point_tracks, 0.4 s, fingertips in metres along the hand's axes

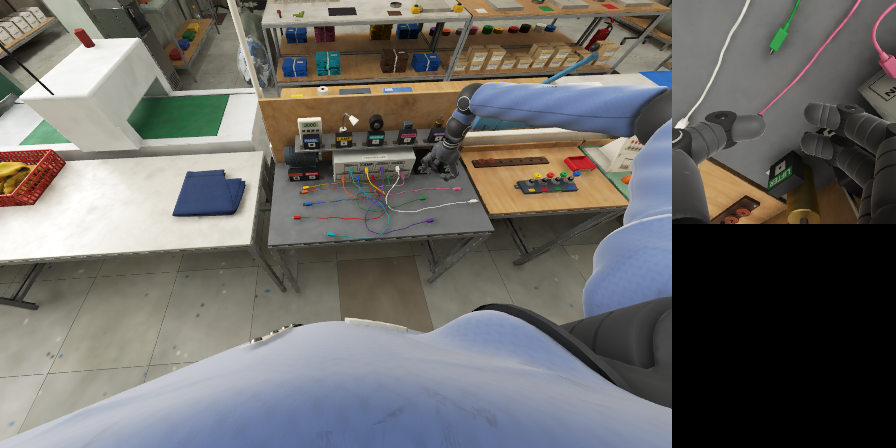R 459 -228 1026, 10 46 88, -69 -61 39, 33, tips 0 -28 159, 15 27 160, -15 27 160. Base. Camera 877, -1 -52 -85
0: (443.9, 154.2, 0.920)
1: (440.3, 176.3, 1.016)
2: (430.4, 170.3, 1.036)
3 thumb: (0.000, -0.028, 0.159)
4 index: (0.015, 0.027, 0.160)
5 middle: (-0.015, 0.027, 0.160)
base: (0.000, 0.000, 0.000)

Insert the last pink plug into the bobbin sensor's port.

0: (458.5, 157.5, 0.941)
1: (453.4, 180.2, 1.032)
2: (445.4, 172.9, 1.058)
